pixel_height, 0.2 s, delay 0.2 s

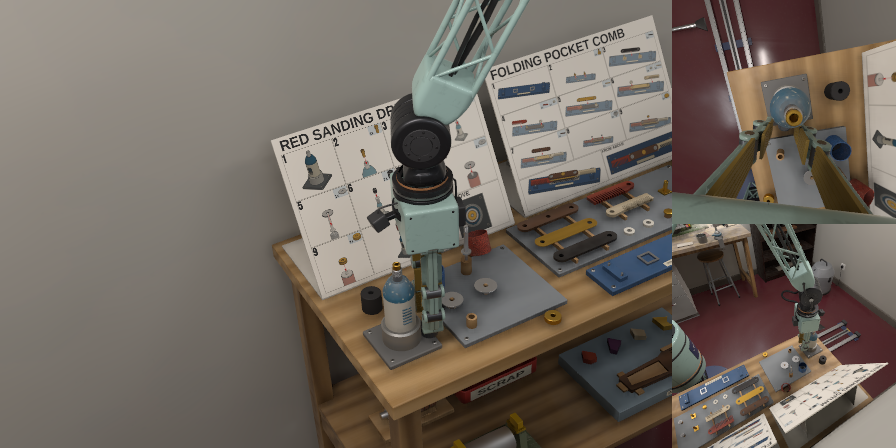R 61 939 1050, 0 100 0, -14 0 99, 43. Camera 994, -6 58 81, 100 10 0

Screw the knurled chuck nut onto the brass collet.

R428317034500500500500
